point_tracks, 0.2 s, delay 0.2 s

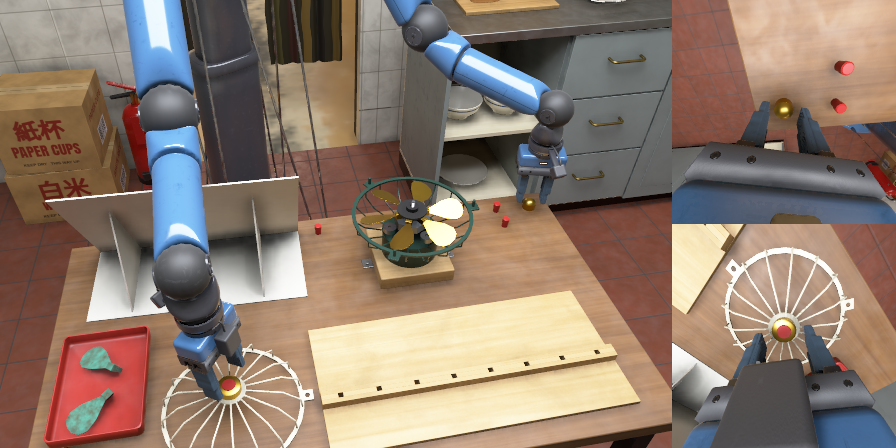R -175 237 953, 13 77 62, -40 61 -68, 56. L 439 -64 1365, 1 74 67, -99 -7 9, 40. Base. Camera 901, -1 -75 -67
0: (202.6, 322.3, 0.879)
1: (235.6, 355.4, 0.979)
2: (210.0, 393.3, 0.927)
10: (542.1, 150.6, 1.285)
11: (516.7, 193.7, 1.368)
12: (544.1, 195.4, 1.363)
base: (0.000, 0.000, 0.000)

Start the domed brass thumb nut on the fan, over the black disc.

10: (540.3, 158.0, 1.298)
11: (524.1, 200.8, 1.379)
12: (533.2, 201.4, 1.377)
